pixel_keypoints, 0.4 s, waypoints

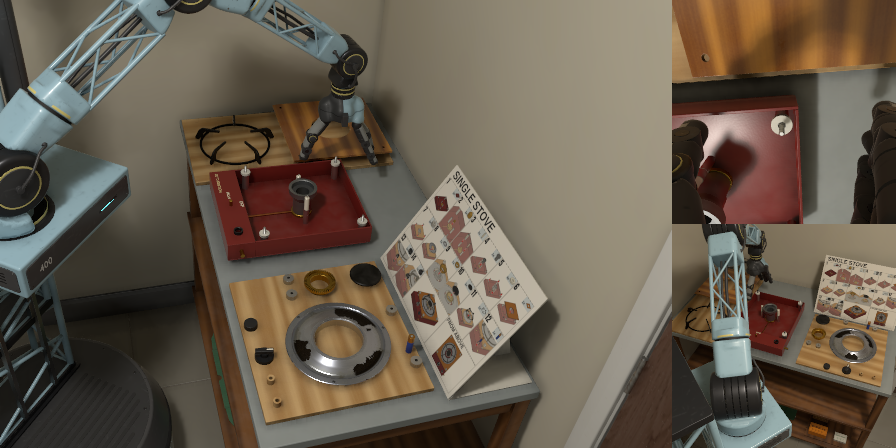R 4 -189 1967, -7 75 66, 99 -5 16, 152, tips 0 -87 178, 30 92 180, 0 88 179, -30 92 180. Base. Camera 1247, 8 -75 -65

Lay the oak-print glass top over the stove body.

R503329500469391498529383502t500501498i500494499m500496499r500494499
